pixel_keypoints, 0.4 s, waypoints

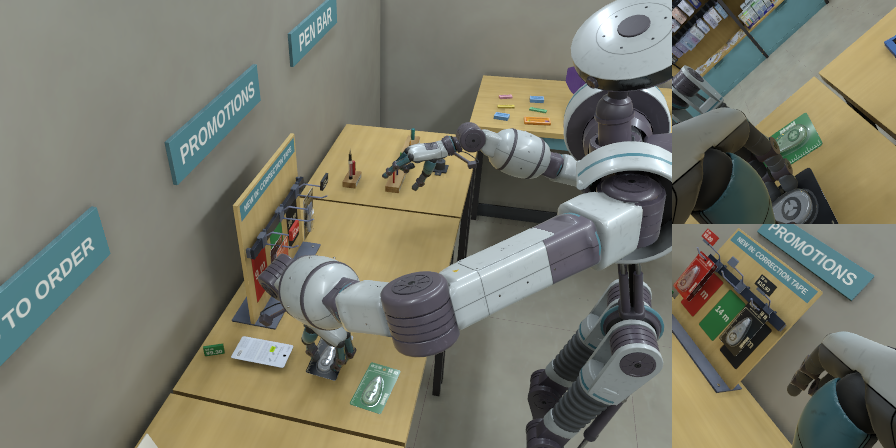R 210 -141 1996, -52 67 52, -84 -29 -46, 66, tips 22 -1 153, 21 116 155, 8 55 93. L -20 325 1510, 0 75 66, -94 -22 25, 31, tips 22 -28 153, 34 -80 155, 9 -80 155. Base. Camera 1183, -4 -83 -56

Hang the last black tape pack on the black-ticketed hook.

R587392499574438498555427501t500500500i501500500m500500500 L509628484492643499507648510t500491499i499503499m500504499 B500500500
